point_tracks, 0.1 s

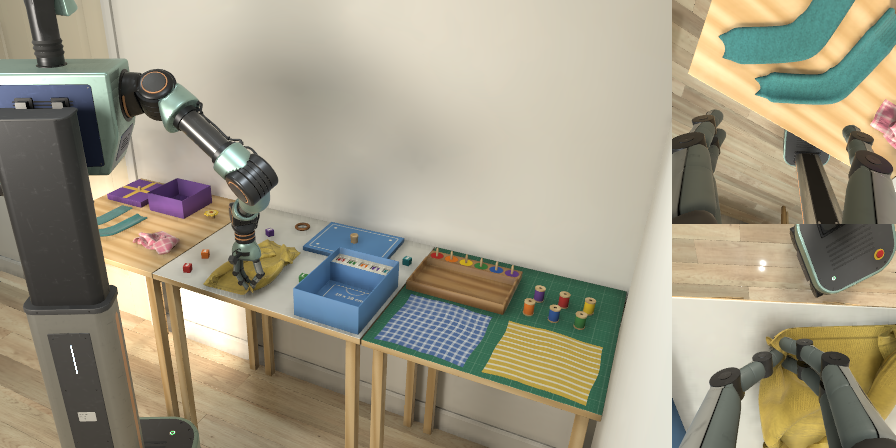R -261 179 1870, 2 90 43, -93 -15 35, 0, tips 0 -9 146, 12 3 146, -12 4 147. L -926 -84 2146, 0 90 44, 100 -1 3, 126, tips 0 75 145, 12 -74 147, -12 -74 147. Base. Camera 1819, 0 -90 -44
0: (245.2, 247.2, 1.818)
1: (251.3, 283.0, 1.867)
2: (245.5, 281.8, 1.874)
3: (0.000, -0.009, 0.146)
4: (0.012, 0.003, 0.146)
5: (-0.012, 0.004, 0.147)
10: (61.1, 166.4, 2.094)
11: (89.1, 198.6, 2.149)
12: (46.4, 199.1, 2.144)
13: (0.000, 0.075, 0.145)
14: (0.012, -0.074, 0.147)
15: (-0.012, -0.074, 0.147)
base: (0.000, 0.000, 0.000)

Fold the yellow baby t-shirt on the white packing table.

0: (242.2, 247.2, 1.815)
1: (249.1, 283.4, 1.861)
2: (243.6, 282.1, 1.869)
3: (0.000, 0.016, 0.132)
4: (0.012, -0.014, 0.137)
5: (-0.012, -0.015, 0.137)
10: (61.1, 166.4, 2.094)
11: (89.2, 198.6, 2.149)
12: (46.5, 199.2, 2.144)
